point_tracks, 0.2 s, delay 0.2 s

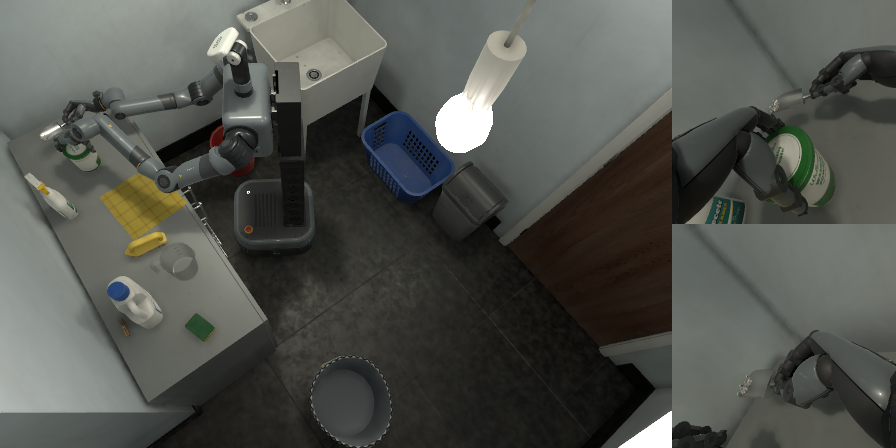R -1132 -433 1847, -53 83 -18, -84 -49 22, 0, tips 17 37 123, 23 46 120, 6 57 124, -14 42 56. L -1049 -317 1788, -16 36 92, 97 23 7, 96, tips 14 11 122, 29 -110 122, 6 -112 122, -18 -106 122. Base. Camera 1711, 7 -39 -92
0: (84.0, 97.9, 1.868)
1: (67.6, 121.1, 1.845)
2: (64.3, 119.0, 1.849)
3: (0.017, 0.037, 0.123)
4: (0.023, 0.046, 0.120)
5: (0.006, 0.057, 0.124)
6: (-0.014, 0.042, 0.056)
10: (65.5, 128.6, 1.677)
11: (92.0, 148.5, 1.792)
12: (63.1, 141.6, 1.784)
13: (0.014, 0.011, 0.122)
14: (0.029, -0.110, 0.122)
15: (0.006, -0.112, 0.122)
16: (-0.018, -0.106, 0.122)
base: (0.000, 0.000, 0.000)

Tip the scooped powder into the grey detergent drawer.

0: (83.7, 98.1, 1.869)
1: (67.3, 121.3, 1.846)
2: (64.0, 119.2, 1.850)
3: (0.024, 0.078, 0.099)
4: (0.023, 0.034, 0.113)
5: (0.006, 0.028, 0.103)
6: (-0.013, 0.042, 0.056)
10: (66.1, 130.4, 1.686)
11: (92.1, 150.0, 1.799)
12: (64.9, 143.7, 1.793)
13: (0.016, -0.030, 0.126)
14: (0.027, -0.081, 0.129)
15: (0.006, -0.092, 0.125)
16: (-0.018, -0.102, 0.123)
